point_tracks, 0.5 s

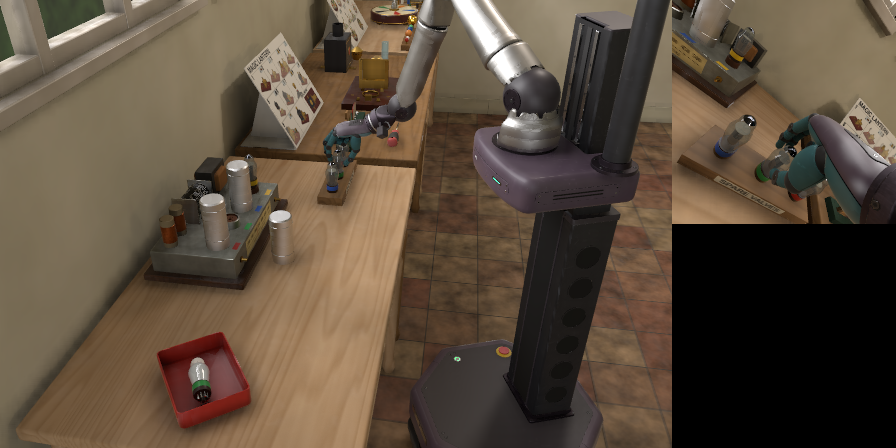R 5 -186 1731, -30 75 59, -93 -36 -2, 32, tips 15 20 125, 24 65 126, 6 69 126, -10 40 66, -21 39 59. Base. Camera 1641, -2 -85 -53
0: (350.0, 121.2, 1.659)
1: (345.3, 160.5, 1.731)
2: (328.2, 153.9, 1.730)
3: (0.015, 0.020, 0.125)
4: (0.024, 0.065, 0.126)
5: (0.006, 0.069, 0.126)
6: (-0.010, 0.040, 0.066)
7: (-0.021, 0.039, 0.059)
base: (0.000, 0.000, 0.000)

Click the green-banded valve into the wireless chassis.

0: (350.0, 121.3, 1.660)
1: (342.1, 159.3, 1.731)
2: (331.5, 155.3, 1.730)
3: (0.018, 0.053, 0.115)
4: (0.022, 0.051, 0.121)
5: (0.005, 0.052, 0.119)
6: (-0.010, 0.040, 0.062)
7: (-0.020, 0.039, 0.056)
